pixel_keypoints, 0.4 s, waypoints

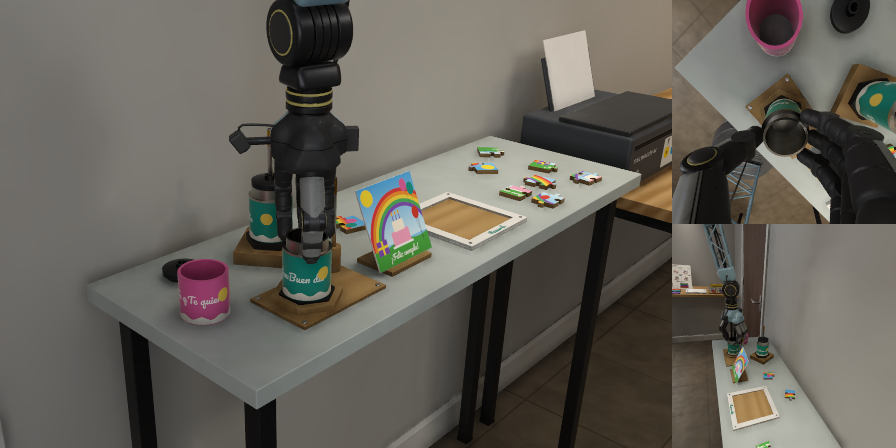R -38 13 1078, -2 91 42, -13 -42 90, 55, tips 0 -38 176, 30 30 178, 0 40 178, -30 30 177. Camera 1398, 2 -92 -40

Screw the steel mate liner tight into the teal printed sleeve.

R468391503455525516486504490t500507499i500500500m500493499r500500500
